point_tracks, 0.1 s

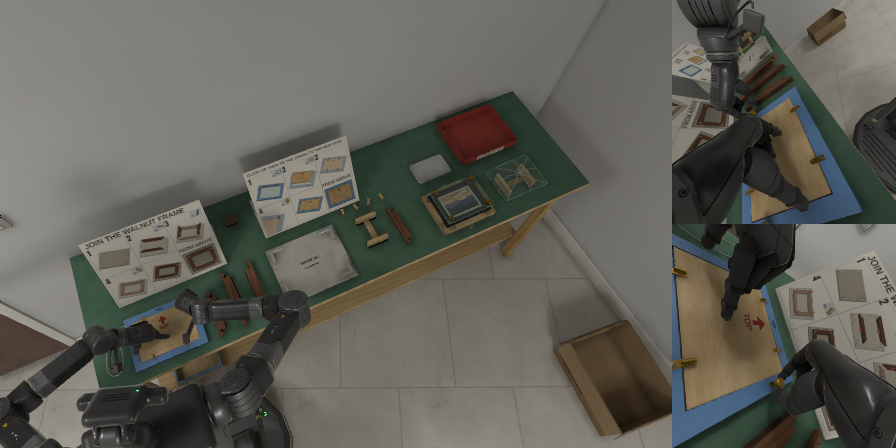R -523 303 1714, 4 24 97, -92 -38 13, 4, tips 16 33 124, 16 59 126, 6 45 63, -10 43 56, -22 42 51. L -644 419 1644, -4 47 88, -87 42 -26, 69, tips 15 11 123, 15 -103 125, 6 -44 74, -10 -40 66, -21 -39 60. Base. Camera 1709, 1 -46 -89
0: (179.7, 303.6, 1.597)
1: (194.4, 307.4, 1.712)
2: (188.7, 304.8, 1.715)
3: (0.016, 0.033, 0.124)
4: (0.016, 0.059, 0.126)
5: (0.006, 0.045, 0.063)
6: (-0.010, 0.043, 0.056)
7: (-0.022, 0.042, 0.051)
10: (139.7, 333.6, 1.538)
11: (138.5, 349.0, 1.632)
12: (163.3, 336.6, 1.656)
13: (0.015, 0.011, 0.123)
14: (0.015, -0.103, 0.125)
15: (0.006, -0.044, 0.074)
16: (-0.010, -0.040, 0.066)
17: (-0.021, -0.039, 0.060)
base: (0.000, 0.000, 0.000)

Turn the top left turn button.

0: (179.6, 303.7, 1.597)
1: (193.9, 307.3, 1.712)
2: (189.1, 305.1, 1.715)
3: (0.016, 0.043, 0.121)
4: (0.018, 0.047, 0.122)
10: (139.8, 333.7, 1.539)
11: (138.4, 349.2, 1.633)
12: (163.5, 336.7, 1.656)
13: (0.015, 0.012, 0.124)
14: (0.015, -0.106, 0.124)
15: (0.007, -0.044, 0.074)
16: (-0.010, -0.040, 0.067)
